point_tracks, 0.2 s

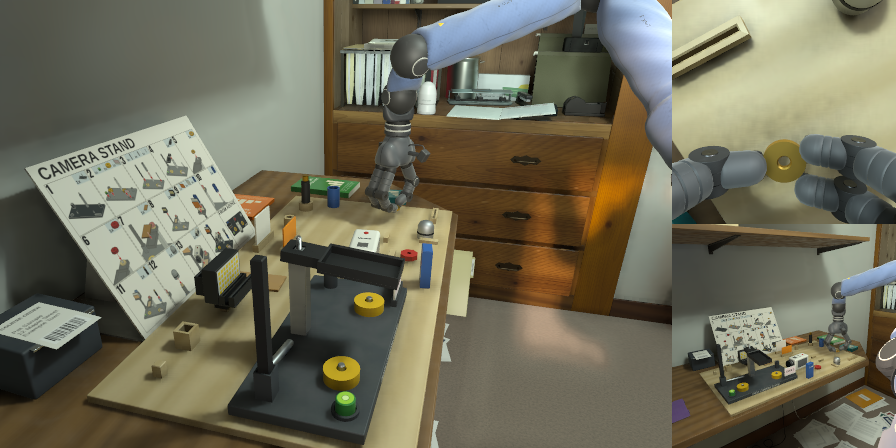R 140 -41 1189, 0 92 38, -71 27 -65, 20, tips 0 -24 159, 15 20 161, -15 19 160. Base. Camera 461, 0 -92 -39
0: (395.0, 158.1, 1.143)
1: (397.7, 204.2, 1.202)
2: (387.1, 208.3, 1.176)
3: (0.000, -0.024, 0.159)
4: (0.015, 0.020, 0.161)
5: (-0.015, 0.019, 0.160)
base: (0.000, 0.000, 0.000)

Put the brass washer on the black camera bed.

0: (392.6, 149.5, 1.105)
1: (393.5, 198.3, 1.160)
2: (386.6, 200.9, 1.143)
3: (0.000, -0.021, 0.157)
4: (0.015, 0.016, 0.159)
5: (-0.015, 0.018, 0.159)
